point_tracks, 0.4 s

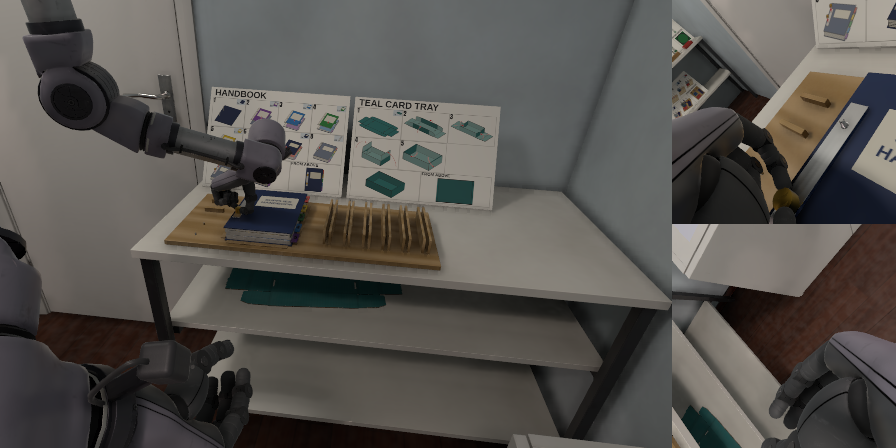R -103 138 378, 14 -26 96, 29 94 21, 16, tips 15 31 124, 22 62 125, 5 62 125, -12 63 122, -31 63 109. L -233 -27 935, -5 88 48, 87 27 -40, 4, tips 15 -32 108, 22 -59 109, 5 -44 67, -11 -40 59, -27 -38 54. Base. Camera 491, 5 -88 -48
0: (156.7, 474.7, 0.263)
1: (221.7, 350.2, 0.374)
2: (234.5, 382.3, 0.382)
3: (0.015, 0.031, 0.124)
4: (0.022, 0.062, 0.125)
5: (0.005, 0.062, 0.125)
6: (-0.012, 0.063, 0.122)
7: (-0.031, 0.063, 0.109)
10: (233.4, 163.6, 0.878)
11: (241.0, 212.8, 0.930)
12: (233.0, 210.2, 0.940)
13: (0.015, -0.032, 0.108)
14: (0.022, -0.059, 0.109)
15: (0.005, -0.044, 0.067)
16: (-0.011, -0.040, 0.059)
17: (-0.027, -0.038, 0.054)
base: (0.000, 0.000, 0.000)

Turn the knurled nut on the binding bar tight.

0: (156.6, 474.6, 0.263)
1: (221.6, 350.0, 0.374)
2: (234.4, 382.2, 0.382)
3: (0.016, 0.031, 0.124)
4: (0.022, 0.063, 0.125)
5: (0.005, 0.062, 0.126)
10: (233.3, 163.1, 0.880)
11: (237.0, 212.9, 0.929)
12: (237.4, 209.1, 0.946)
13: (0.017, -0.042, 0.103)
14: (0.021, -0.050, 0.104)
15: (0.005, -0.044, 0.064)
16: (-0.011, -0.041, 0.057)
17: (-0.027, -0.039, 0.051)
